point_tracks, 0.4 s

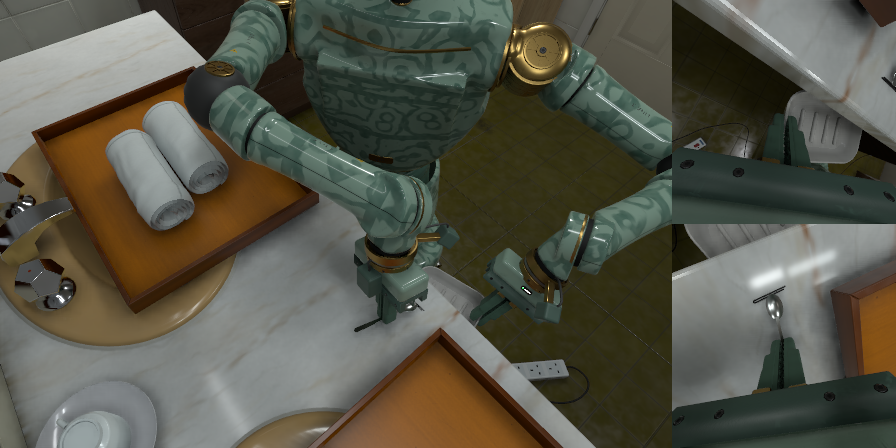R 78 135 655, 4 76 65, 52 54 -66, 3. L 245 156 726, -49 62 61, -76 -65 6, 3. Camera 1437, 1 -58 -82
0: (389.2, 256.1, 0.576)
1: (381.4, 306.2, 0.662)
2: (390.3, 316.5, 0.647)
10: (533.6, 276.0, 0.653)
11: (473.9, 310.0, 0.727)
12: (484.5, 319.2, 0.725)

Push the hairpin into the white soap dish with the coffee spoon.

0: (403.5, 246.1, 0.587)
1: (394.4, 297.4, 0.672)
2: (402.3, 306.0, 0.659)
10: (533.9, 275.9, 0.652)
11: (474.7, 310.5, 0.726)
12: (483.9, 318.4, 0.725)
